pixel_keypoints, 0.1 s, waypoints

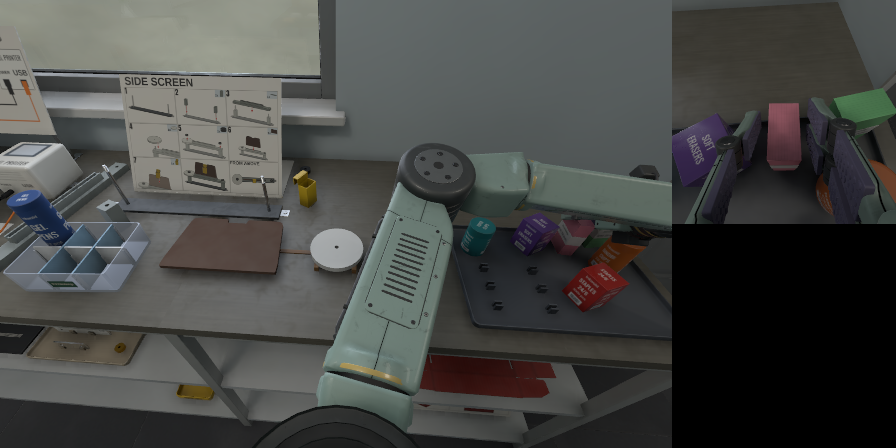R 515 -15 610, 13 -3 99, 99 12 -12, 43. Base. Head 0 44. Camera 509, 0 -72 -69

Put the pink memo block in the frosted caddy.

R795488500735486498753490503 B500501500 E501500
